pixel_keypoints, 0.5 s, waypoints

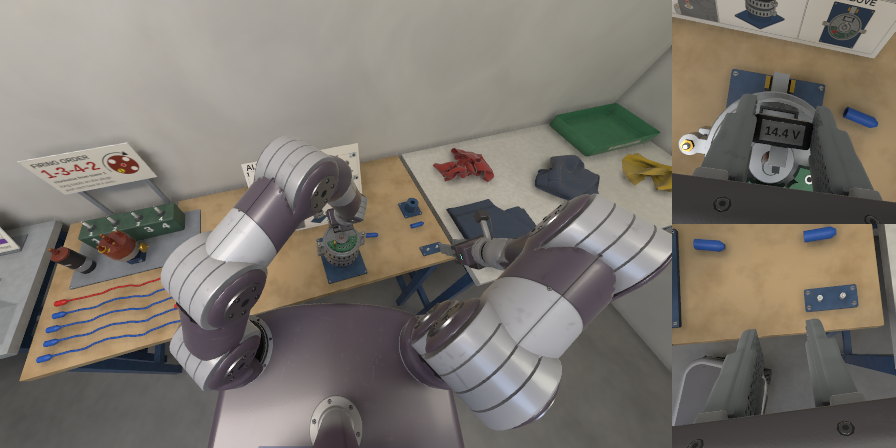R 336 66 730, -19 0 98, 94 -29 18, 33. L 10 -14 810, -13 11 98, 96 -23 15, 41. Base. Head 0 58. Camera 879, 0 -53 -85

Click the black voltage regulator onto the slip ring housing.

R643539500 L508484500510490499495494501 B500500500
